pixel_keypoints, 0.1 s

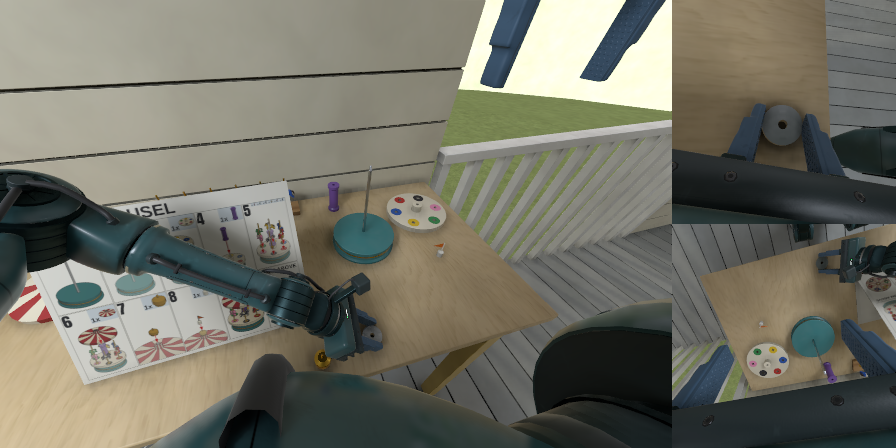R 200 -145 215, 0 74 67, -97 16 -18, 110. L 73 219 463, 68 49 55, 12 66 -74, 38. Base. Head -14 42. Camera 498, 0 -74 -67

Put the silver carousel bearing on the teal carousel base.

R841064499 L494620463540663481533628467 B500500500
